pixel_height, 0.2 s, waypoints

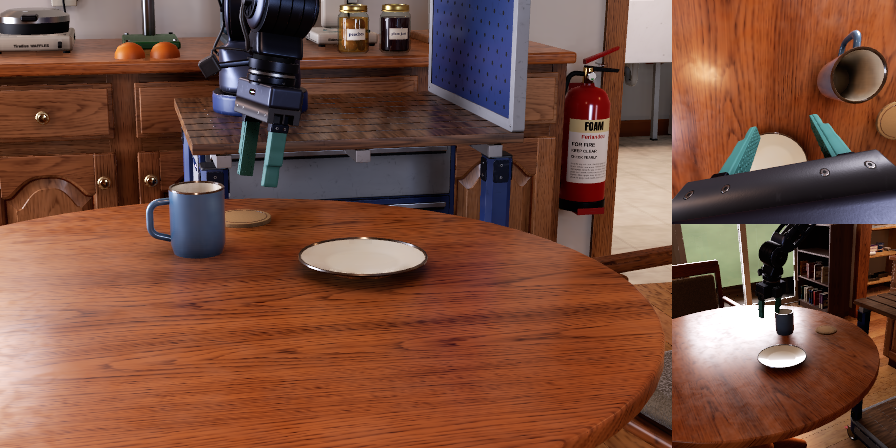R -105 310 1409, -15 99 -8, -47 0 88, 70. Camera 447, 0 26 97, 100 0 0

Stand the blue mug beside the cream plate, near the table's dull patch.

R227166136500500500530
